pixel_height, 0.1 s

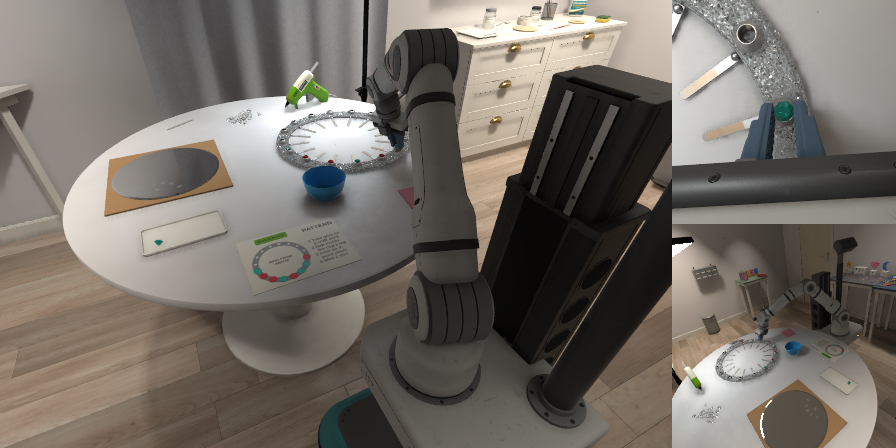R 180 520 1063, 29 91 30, 72 0 -69, 17. Base. Camera 557, -1 62 79, 100 2 0

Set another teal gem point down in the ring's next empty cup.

R396143035500500500515 B500500500
